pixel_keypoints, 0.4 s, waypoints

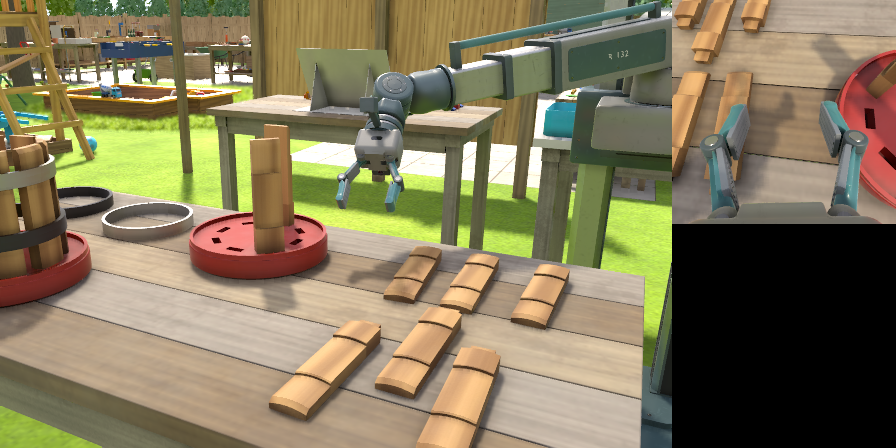R 47 -36 946, -23 81 -54, -95 -7 30, 66. Base. Camera 372, 0 -95 -32

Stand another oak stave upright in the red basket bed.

R584406389602530444547519450
